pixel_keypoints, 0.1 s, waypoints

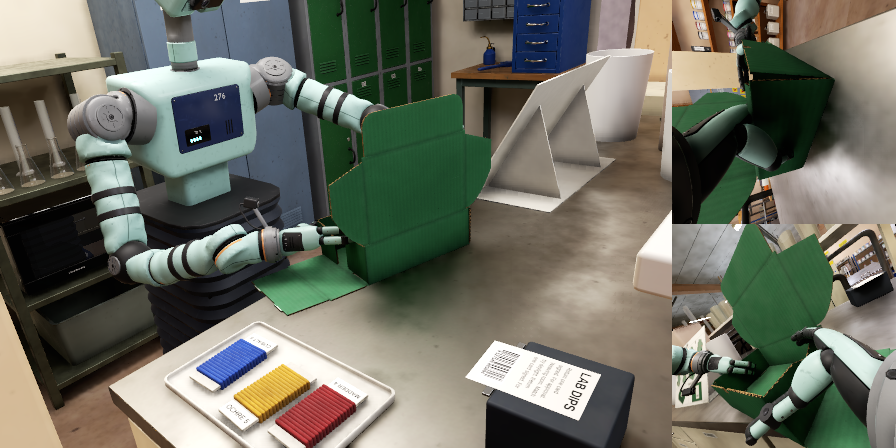R 7 5 974, 76 -20 62, 64 8 -76, 81, tips 13 -26 93, 18 105 94, 4 107 94. L 218 -11 1045, 42 88 -23, 82 -26 51, 3, tips 8 -34 102, 18 -48 104, 3 -50 103. Base. Camera 456, -9 -91 -39

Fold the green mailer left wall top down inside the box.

R451528500487501500522512501t500501500i501500500m492497501 L582427503612503504606506507t510469481i499521489m501509496 B500500500
